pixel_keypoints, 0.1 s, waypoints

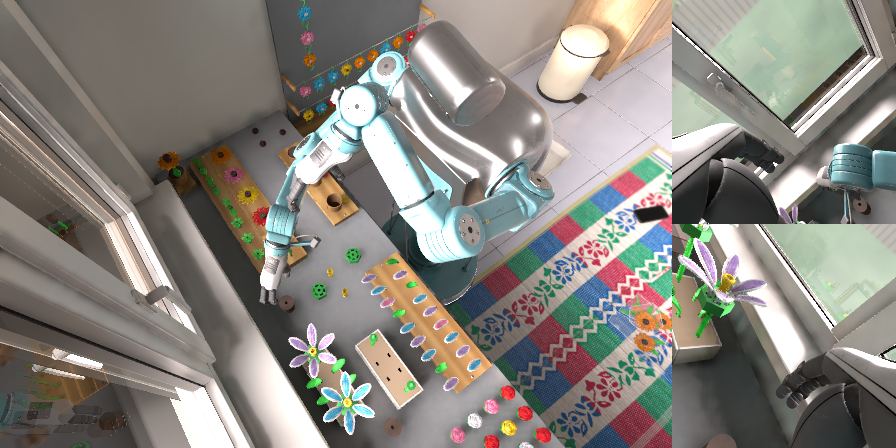R -152 170 1126, 4 46 89, -44 81 -40, 64, tips 15 7 125, 24 86 125, 6 87 126. L -38 -70 859, 4 47 88, 82 -52 24, 96, tips 15 12 123, 21 -106 124, 4 -106 125. Base. Camera 1248, -3 -47 -88

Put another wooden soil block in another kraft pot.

R439585560454589552441624556t500500500i500500500m500500500 L476394500503427500457468500 B500500500
